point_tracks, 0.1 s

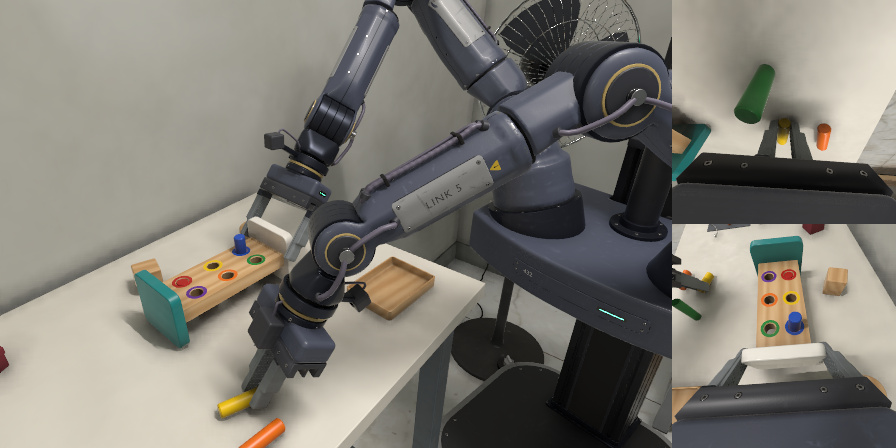R -110 28 813, -45 89 -5, -73 -34 59, 100. L -97 203 599, -46 84 29, 50 51 -70, 17. Camera 494, -2 -86 -50
0: (301.1, 175.7, 0.818)
1: (293.2, 253.6, 0.778)
2: (245.9, 227.7, 0.848)
10: (298.6, 311.5, 0.565)
11: (261.8, 400.7, 0.586)
12: (250.2, 378.1, 0.612)

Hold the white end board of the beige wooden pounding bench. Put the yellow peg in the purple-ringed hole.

0: (301.4, 175.6, 0.818)
1: (291.5, 252.3, 0.781)
2: (248.1, 228.6, 0.845)
10: (298.1, 306.6, 0.561)
11: (258.2, 391.1, 0.588)
12: (251.9, 378.9, 0.602)
